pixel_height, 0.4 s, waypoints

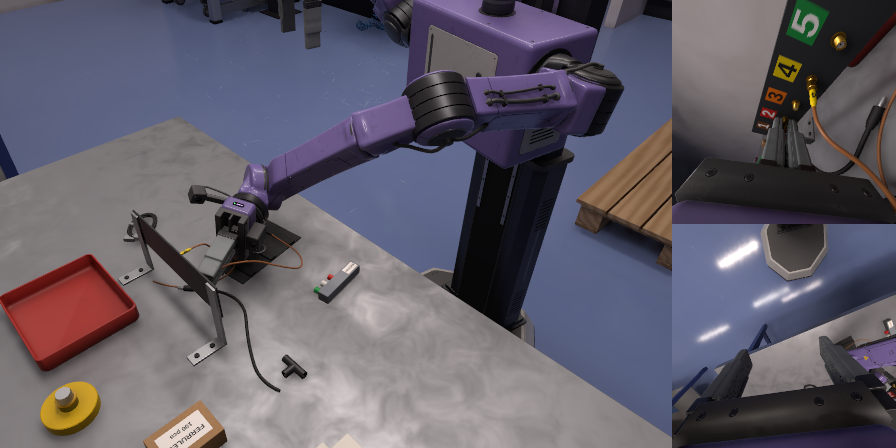R -71 342 1002, 0 100 0, 49 0 -87, 94. L -193 545 557, -29 9 -95, -13 98 13, 8. Base. Camera 623, 0 63 78, 100 1 0

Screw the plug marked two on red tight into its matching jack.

R299032281 L208273079486500485492 B500500500
